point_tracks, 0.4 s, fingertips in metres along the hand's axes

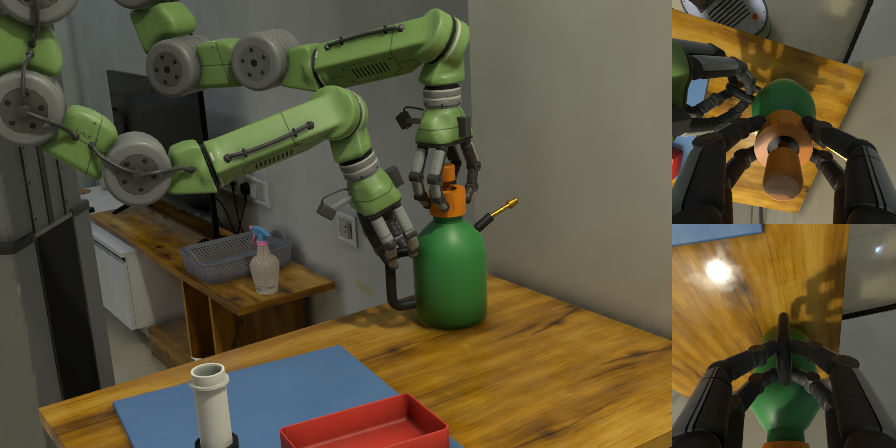R 101 48 1452, 39 85 36, -33 -24 91, 10, tips 18 -13 146, 18 13 146, -18 13 146, -18 -13 146. L 178 -42 1458, 8 96 27, 69 -25 68, 37, tips 19 26 146, 18 -27 146, -18 -29 146, -18 28 146. Base. Camera 580, -8 -96 -27
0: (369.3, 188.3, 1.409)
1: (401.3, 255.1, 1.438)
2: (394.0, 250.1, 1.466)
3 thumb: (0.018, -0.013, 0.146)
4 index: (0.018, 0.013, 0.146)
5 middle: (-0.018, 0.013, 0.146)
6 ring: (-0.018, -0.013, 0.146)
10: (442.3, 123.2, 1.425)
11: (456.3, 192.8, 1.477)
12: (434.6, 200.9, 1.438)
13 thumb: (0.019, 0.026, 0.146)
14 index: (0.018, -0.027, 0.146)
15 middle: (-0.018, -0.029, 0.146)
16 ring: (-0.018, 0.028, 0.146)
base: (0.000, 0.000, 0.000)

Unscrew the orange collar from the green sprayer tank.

0: (368.9, 188.2, 1.409)
1: (399.7, 254.1, 1.443)
2: (394.8, 250.8, 1.461)
3 thumb: (0.018, 0.010, 0.133)
4 index: (0.018, -0.020, 0.126)
5 middle: (-0.018, -0.021, 0.126)
6 ring: (-0.018, 0.020, 0.126)
10: (442.8, 123.0, 1.425)
11: (442.1, 193.6, 1.478)
12: (449.4, 199.7, 1.438)
13 thumb: (0.018, 0.001, 0.137)
14 index: (0.018, 0.008, 0.130)
15 middle: (-0.018, 0.009, 0.131)
16 ring: (-0.018, -0.008, 0.131)
